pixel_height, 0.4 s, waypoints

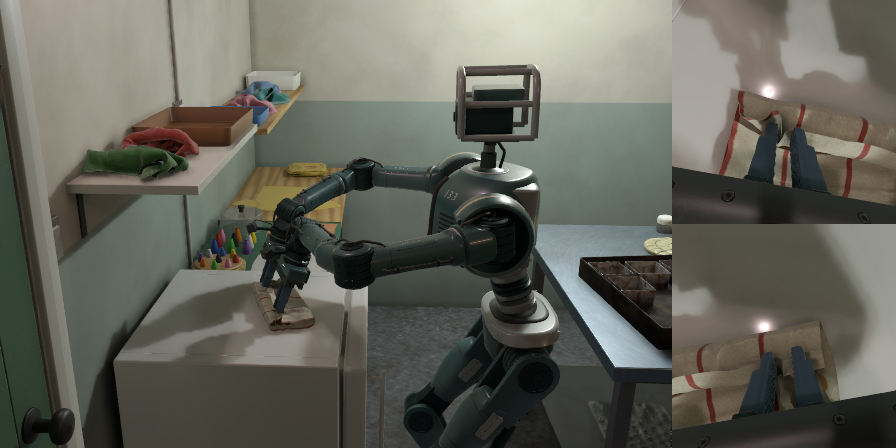R -196 727 1676, -35 93 -10, -29 0 96, 17. L -145 727 1517, -33 94 -10, -28 0 96, 15. Base. Camera 773, 0 32 95, 100 0 0

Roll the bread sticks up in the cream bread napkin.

R271279044499500503500 L285304045499500503503 B500500500
